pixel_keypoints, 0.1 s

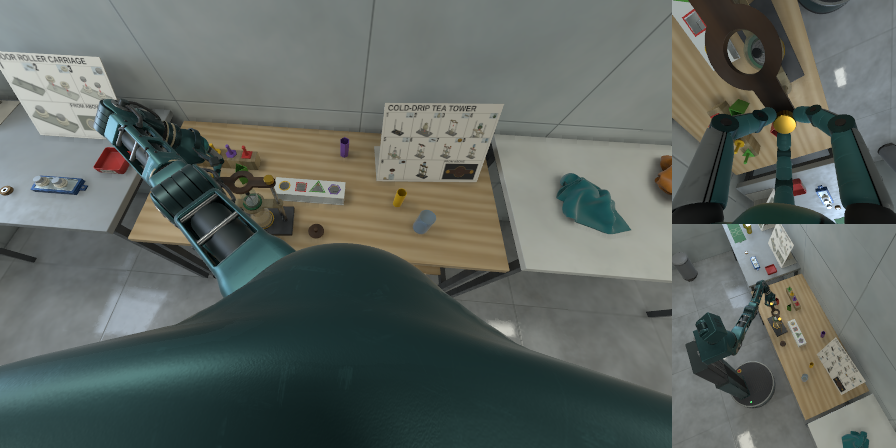R -364 -135 716, 0 43 91, -86 46 -21, 25, tips 0 -20 153, 19 11 153, -19 11 153. Base. Camera 882, 0 -43 -90

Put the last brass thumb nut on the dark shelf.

R350384501381421504364436497t500498499i502501499m498501499
